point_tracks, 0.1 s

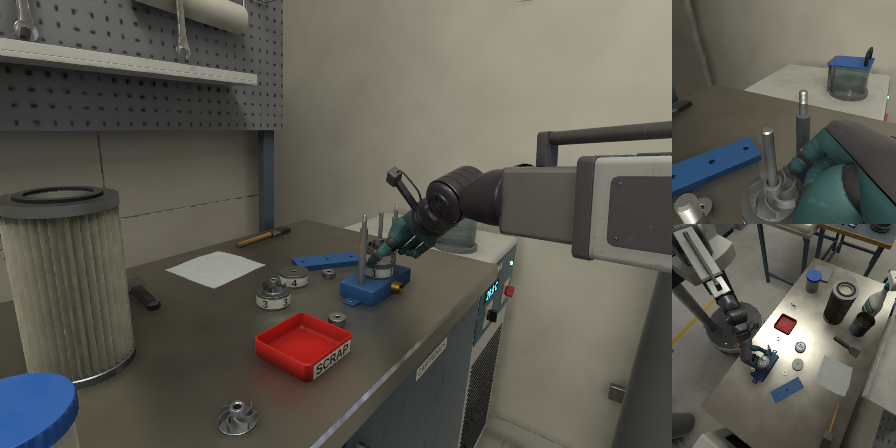R 87 53 743, -61 65 46, 42 -22 88, 34, tips 15 9 122, 15 80 123, 6 36 86, -9 32 78, -19 33 70. Base. Camera 319, 4 -96 -26
0: (425.8, 209.0, 0.688)
1: (375.9, 255.1, 0.719)
2: (384.9, 247.0, 0.767)
3: (0.015, 0.009, 0.122)
4: (0.015, 0.080, 0.123)
5: (0.006, 0.036, 0.086)
6: (-0.009, 0.032, 0.078)
7: (-0.019, 0.033, 0.070)
base: (0.000, 0.000, 0.000)

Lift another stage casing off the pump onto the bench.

0: (425.9, 209.3, 0.689)
1: (377.6, 253.9, 0.727)
2: (383.7, 248.4, 0.759)
3: (0.015, 0.017, 0.122)
4: (0.015, 0.078, 0.123)
6: (-0.009, 0.031, 0.077)
7: (-0.018, 0.033, 0.071)
